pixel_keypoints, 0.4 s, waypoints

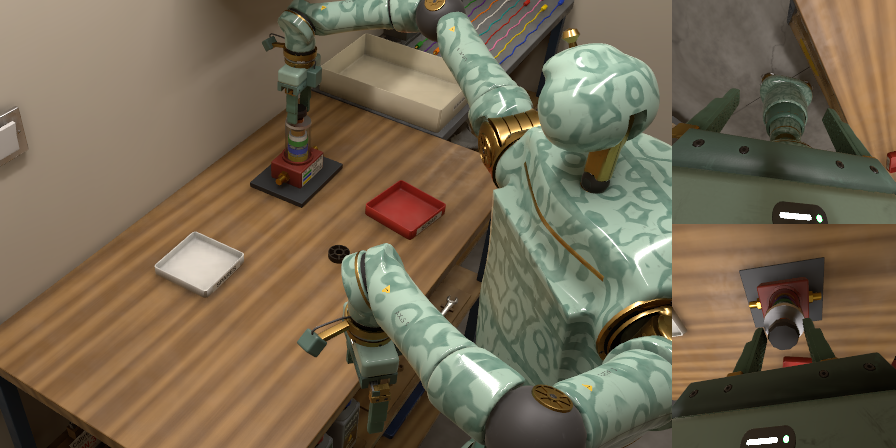R -81 -243 1736, -5 77 64, 42 -56 71, 48. L 39 226 1102, -4 76 64, -22 -64 74, 110. Base. Camera 1118, 4 -76 -64

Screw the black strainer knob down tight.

R462258500467343500456320500 L533655500 B500500500
